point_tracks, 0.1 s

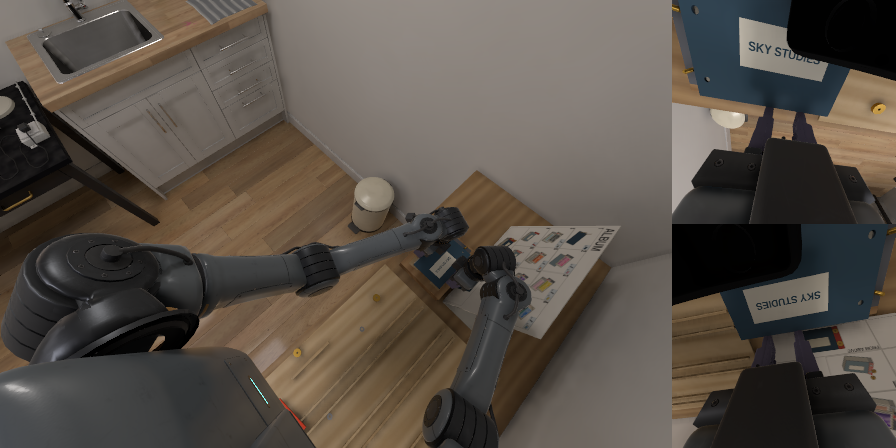R 372 173 774, 1 42 91, 74 -61 28, 30. L 283 83 816, -1 40 92, -74 61 -28, 30. Base. Head 47 66. Camera 885, 0 -41 -91
0: (473.8, 269.0, 0.664)
1: (449.5, 283.9, 0.767)
2: (459.2, 273.2, 0.780)
10: (435.3, 235.4, 0.706)
11: (416.4, 253.3, 0.809)
12: (426.2, 243.5, 0.823)
base: (0.000, 0.000, 0.000)
head: (0.819, 1.152)

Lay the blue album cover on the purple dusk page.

0: (473.5, 267.6, 0.666)
1: (449.1, 282.3, 0.769)
2: (458.8, 271.6, 0.782)
10: (436.5, 235.3, 0.704)
11: (417.8, 253.4, 0.807)
12: (427.6, 243.6, 0.821)
head: (0.818, 1.152)
